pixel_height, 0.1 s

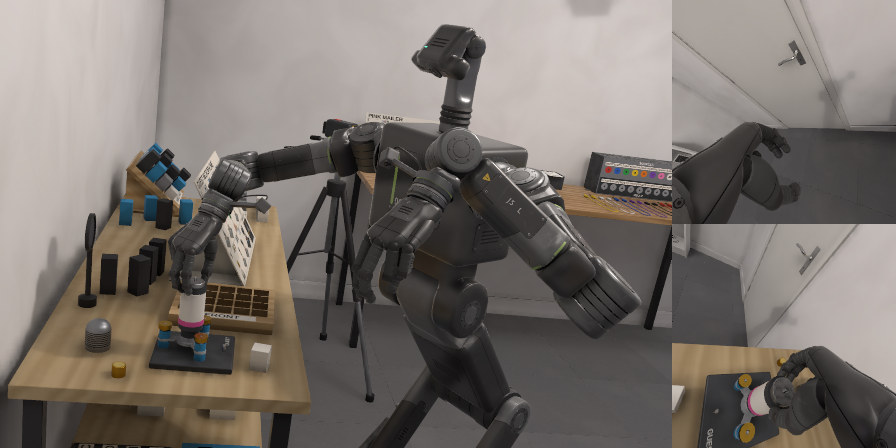R -208 536 1325, 1 100 0, -50 0 -86, 40, tips 14 18 124, 24 72 125, 6 73 125, -10 41 56, -22 41 51. L 114 360 967, -1 100 0, 67 0 74, 45, tips 15 -17 124, 24 -76 125, 6 -77 125, -10 -40 66, -21 -39 59. Base. Camera 690, 4 27 96, 99 -14 0

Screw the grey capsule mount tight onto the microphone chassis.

R193283154501555501485t504522496i499490498m500490497r500501499l500500500 L379287330500500500501t500500500i500500500m500499500r500500499l501500500 B500500500
